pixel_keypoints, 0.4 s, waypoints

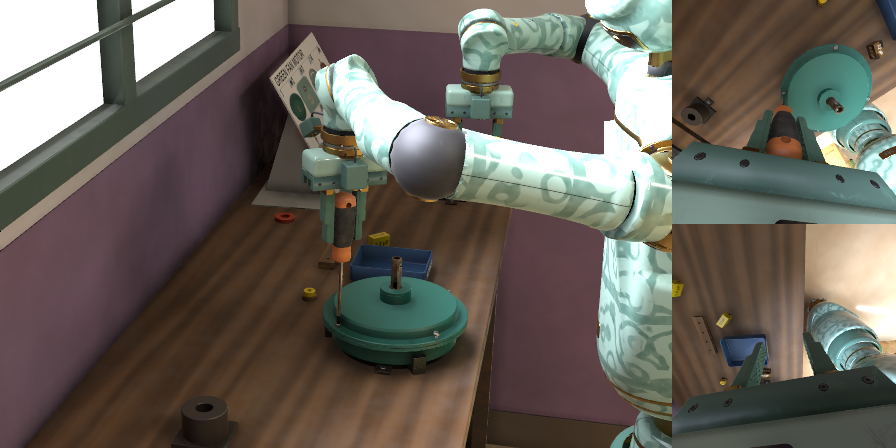R 243 -120 1951, -1 93 37, 100 3 -3, 52. L 8 11 1590, -4 93 36, 92 -11 37, 32. Base. Camera 801, 1 -93 -37

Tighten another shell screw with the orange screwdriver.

R642296500 L508393499518519487493509513 B500500500
